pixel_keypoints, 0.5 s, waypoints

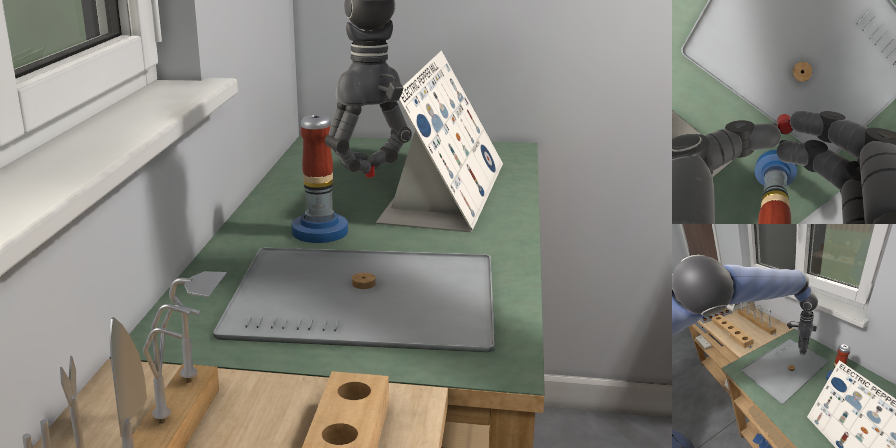R 54 -96 1463, 0 94 34, -89 16 -43, 2, tips 0 -15 159, 15 15 162, -15 4 157. Base. Camera 647, -3 -93 -37

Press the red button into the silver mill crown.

R499247549505347549496349551t500507497i500488494m500500500 B500500500
